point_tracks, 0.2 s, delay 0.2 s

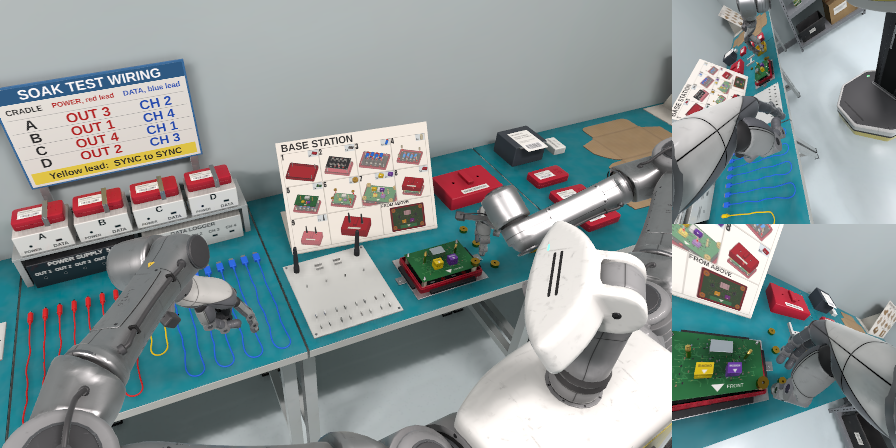R 362 50 1322, 2 76 65, 23 -63 74, 31, tips 15 26 134, 26 74 135, 7 74 135, -11 45 65. L -214 202 954, -11 81 58, -80 28 -53, 0, tips 27 -85 102, 31 -119 131, 6 -44 70, -11 -41 63. Base. Camera 998, -1 -76 -65
0: (489.1, 205.1, 1.244)
1: (480.7, 250.0, 1.303)
2: (481.2, 236.3, 1.341)
3: (0.015, 0.026, 0.134)
4: (0.026, 0.074, 0.135)
5: (0.007, 0.074, 0.135)
6: (-0.011, 0.045, 0.065)
10: (214.1, 286.6, 0.884)
11: (210.6, 338.2, 0.948)
12: (220.8, 333.9, 0.959)
13: (0.027, -0.085, 0.102)
14: (0.031, -0.119, 0.131)
15: (0.006, -0.044, 0.070)
16: (-0.011, -0.041, 0.063)
base: (0.000, 0.000, 0.000)

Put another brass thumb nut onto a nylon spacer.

0: (496.2, 203.2, 1.251)
1: (495.5, 247.1, 1.311)
2: (480.1, 235.6, 1.344)
5: (0.007, 0.075, 0.136)
6: (-0.011, 0.044, 0.071)
10: (214.5, 286.4, 0.884)
11: (210.8, 338.0, 0.948)
12: (221.0, 333.6, 0.959)
13: (0.027, -0.085, 0.103)
15: (0.006, -0.043, 0.070)
16: (-0.010, -0.040, 0.064)
